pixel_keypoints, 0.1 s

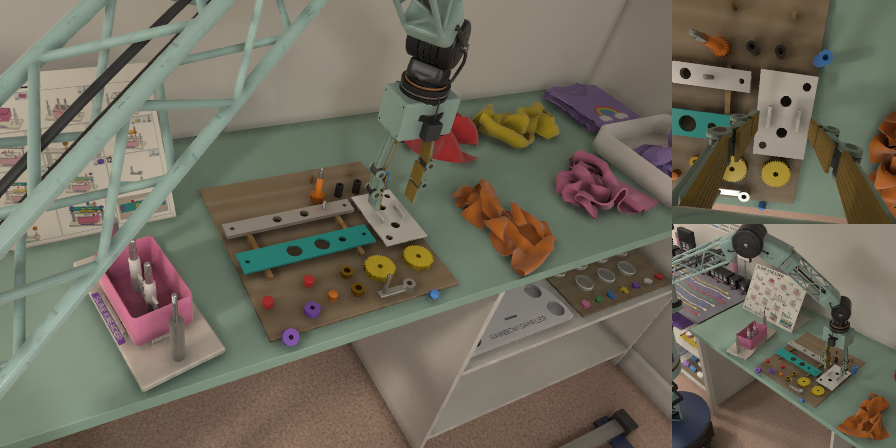R 122 -63 1152, -15 74 66, 89 -20 42, 79. Base. Camera 780, 14 -74 -66

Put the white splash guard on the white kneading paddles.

R569386504536464504576452504 B500500500
